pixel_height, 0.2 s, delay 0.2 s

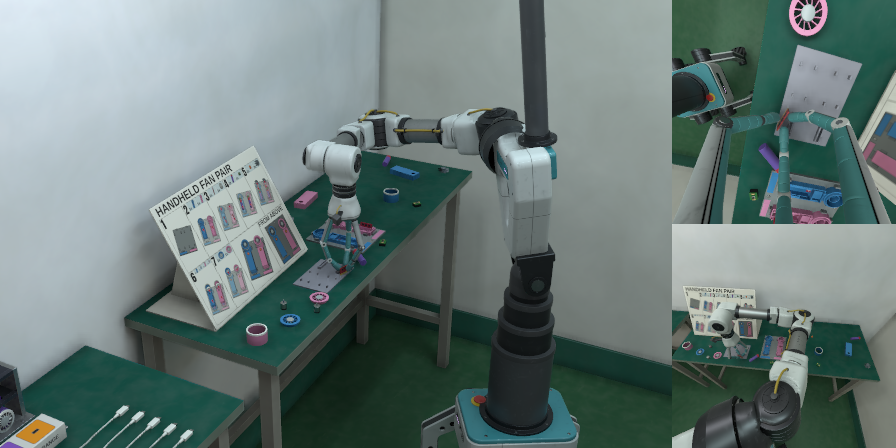R 19 1070 1932, 0 100 0, -73 0 69, 16, tips 0 -14 199, 12 7 200, -12 7 199. Base. Camera 1097, 0 44 90, 100 0 0

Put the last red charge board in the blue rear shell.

R343265026500500500491t500505500i495497500m504498500 B500500500
